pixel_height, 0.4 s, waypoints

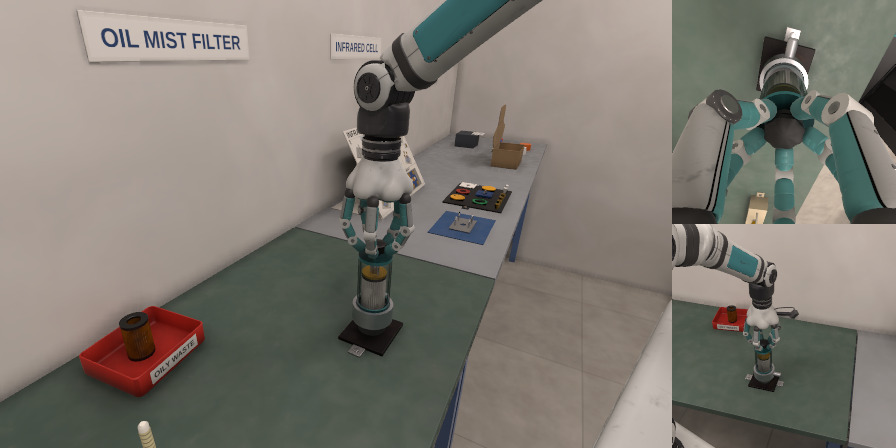R 70 293 584, 0 100 -1, 33 -1 -94, 33, tips 0 -24 147, 23 -8 148, 15 20 147, -14 20 147, -24 -7 147. Base. Camera 483, 0 40 91, 100 -1 0

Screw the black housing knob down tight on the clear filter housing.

R375242190500596500481t500526483i462513470m478470473r521470473l537511472 B500499500
